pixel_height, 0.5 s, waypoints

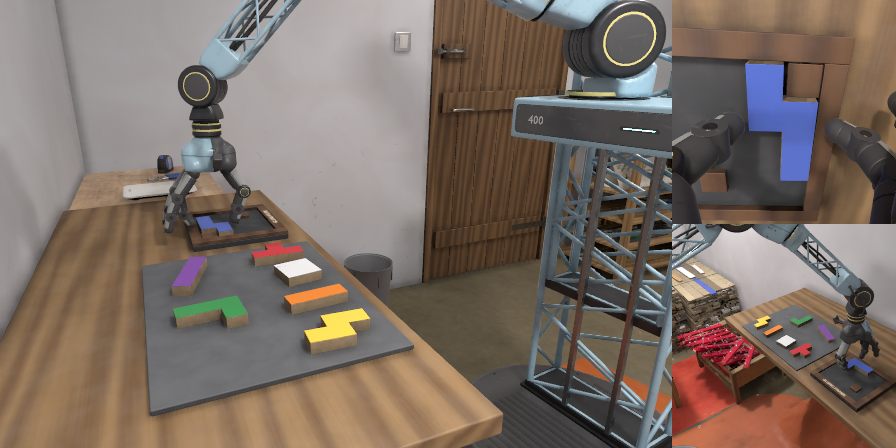R -277 307 1012, -2 100 -1, -93 -2 -37, 71, tips 0 -47 176, 30 95 176, 0 47 178, -30 95 176. Camera 357, 0 31 95, 100 2 0

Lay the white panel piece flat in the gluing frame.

R213203078494500516499t500499500i500528482m500498500r500528482
